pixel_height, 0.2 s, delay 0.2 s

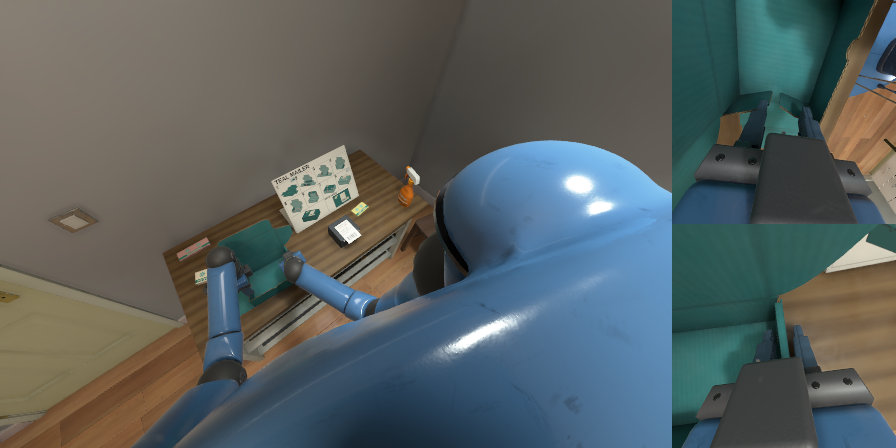R -198 879 406, -27 77 57, 82 -12 56, 28. L -337 832 266, 2 100 -5, 54 -5 -84, 46. Base. Camera 908, 0 84 55, 100 0 0

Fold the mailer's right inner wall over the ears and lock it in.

R291257009504502501500 L247286063500500500499 B500500500
